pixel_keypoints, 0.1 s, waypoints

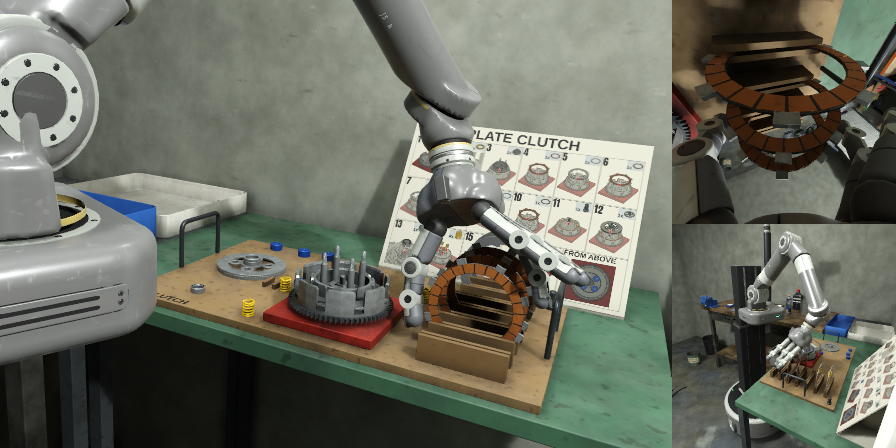R 174 97 765, 10 96 -25, 86 -21 -47, 143, tips 0 -84 176, 30 125 157, 0 82 178, -30 123 159. Camera 360, 7 -96 -25

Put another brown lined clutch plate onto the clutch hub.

R622477500580626497697598503t500508500i500499500m500493500r500503498
